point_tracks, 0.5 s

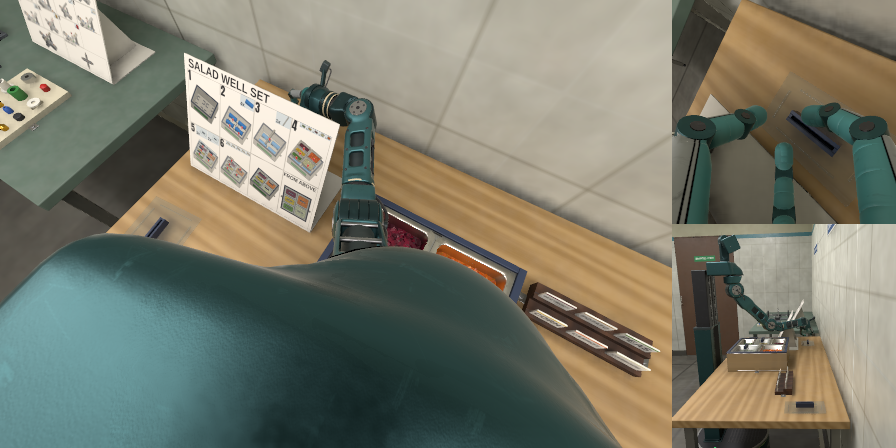R -94 -315 822, -44 -16 88, 68 58 44, 37, tips 0 -27 153, 24 14 152, -23 13 152. Base. Camera 716, 0 -41 -91
0: (318.4, 103.5, 0.715)
1: (294.5, 104.7, 0.809)
2: (309.2, 119.8, 0.834)
3: (0.000, -0.027, 0.153)
4: (0.024, 0.014, 0.152)
5: (-0.023, 0.013, 0.152)
base: (0.000, 0.000, 0.000)

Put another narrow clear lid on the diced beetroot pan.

0: (319.7, 113.9, 0.746)
1: (296.3, 114.0, 0.839)
2: (310.8, 128.2, 0.864)
4: (0.024, 0.013, 0.152)
5: (-0.023, 0.014, 0.153)
